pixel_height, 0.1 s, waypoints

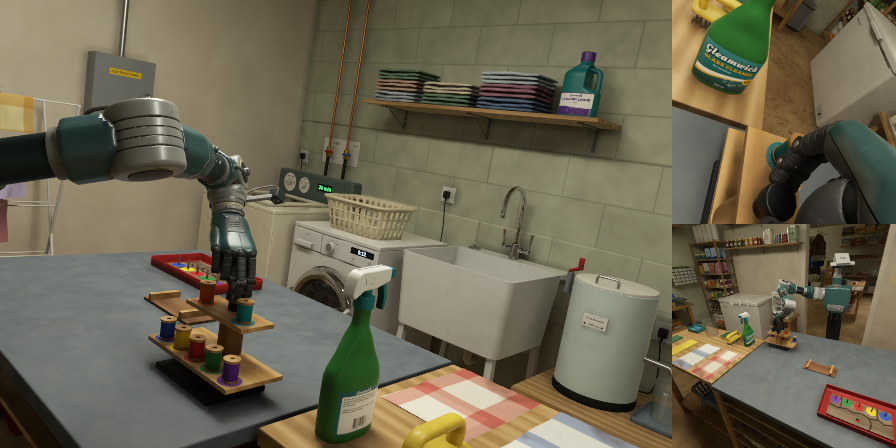R -136 295 985, 0 100 0, 43 0 -90, 26, tips 16 27 124, 24 67 125, 6 68 125, -10 43 56, -22 42 51. Base. Camera 454, 2 15 99, 99 -15 0

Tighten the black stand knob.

R235291160500498500486t500502500i500499500m500500499r500499500l501500500 B500500500
